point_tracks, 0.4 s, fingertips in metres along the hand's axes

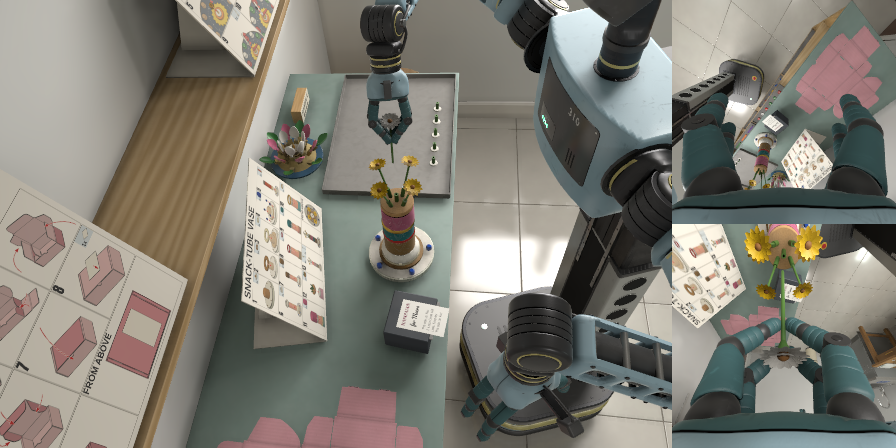R 114 -186 1184, 12 85 51, 99 -7 -12, 1, tips 19 -10 131, 19 8 131, -19 7 131, -19 -6 131. L 249 241 796, 14 56 81, -88 45 -16, 112, tips 19 66 131, 19 -66 131, -19 -66 131, -19 66 131. Base. Camera 1362, -14 -56 -81
0: (385.8, 75.6, 1.124)
1: (384.9, 133.2, 1.186)
2: (395.3, 132.3, 1.183)
3 thumb: (0.019, -0.010, 0.131)
4 index: (0.019, 0.008, 0.131)
5 middle: (-0.019, 0.007, 0.131)
6 ring: (-0.019, -0.006, 0.131)
10: (526.0, 365.7, 0.698)
11: (474.7, 420.9, 0.785)
12: (553.5, 373.7, 0.806)
13 thumb: (0.019, 0.066, 0.131)
14 index: (0.019, -0.066, 0.131)
15 middle: (-0.019, -0.066, 0.131)
16 ring: (-0.019, 0.066, 0.131)
base: (0.000, 0.000, 0.000)

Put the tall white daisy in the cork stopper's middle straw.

0: (387.3, 107.7, 1.177)
1: (387.0, 161.5, 1.238)
2: (396.6, 160.7, 1.235)
3 thumb: (0.019, -0.008, 0.130)
4 index: (0.019, 0.005, 0.130)
5 middle: (-0.019, 0.003, 0.130)
6 ring: (-0.019, -0.003, 0.130)
10: (525.8, 364.8, 0.698)
11: (474.6, 420.1, 0.785)
12: (553.4, 372.9, 0.806)
